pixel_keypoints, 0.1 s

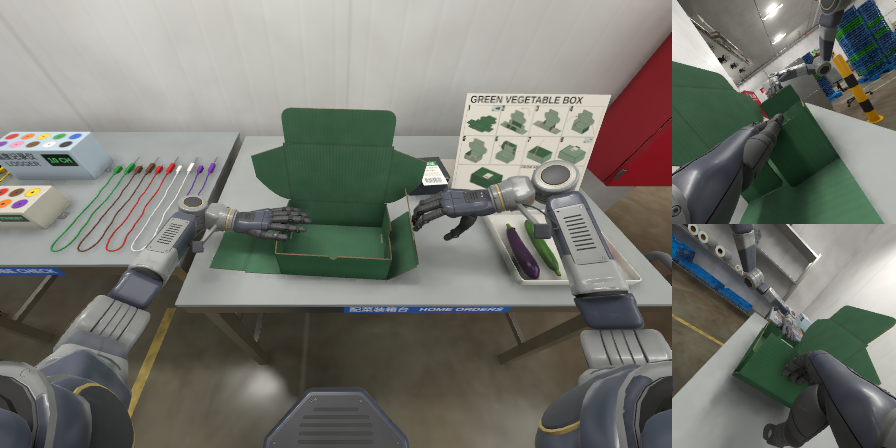R 231 17 600, -34 57 75, -93 -31 -18, 69, tips 15 4 124, 21 89 125, 4 89 125, -12 90 122, -28 91 108. L -144 54 692, 59 58 56, -81 41 43, 27, tips 54 -104 74, 26 -140 101, 4 -153 102, -17 -145 98, -40 -123 84. Base. Head 0 50. Camera 590, 0 -64 -77

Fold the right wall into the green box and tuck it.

R615457496597514498562496495t500500500i500500500m500501500r500500500l500500499 L414493509441537510455526506t502502502i500498497m500500500r500500499l499502502 B500500500 E500499
